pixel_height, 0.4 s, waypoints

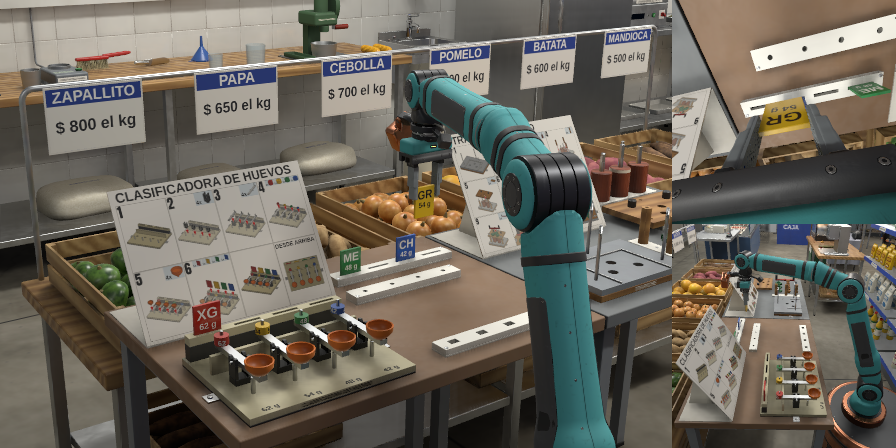R 193 580 1926, 0 100 0, -83 0 -56, 51. Camera 767, 0 32 95, 100 0 0

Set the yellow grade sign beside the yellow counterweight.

R380216172498500502490
